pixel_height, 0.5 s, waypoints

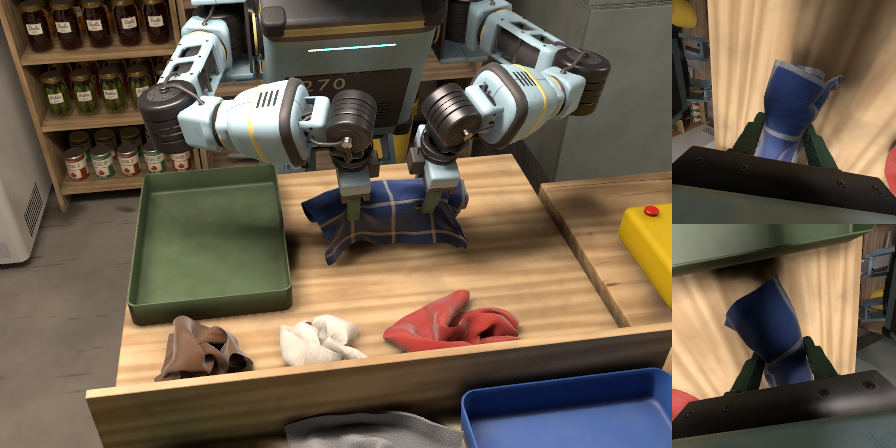R 15 729 990, 0 94 34, -13 -34 93, 53. L 146 728 1007, -10 93 34, 13 35 -93, 52. Base. Camera 832, -1 62 78, 100 1 0

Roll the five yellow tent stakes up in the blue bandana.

R350211085500500500495 L425204086500501500495 B500500500
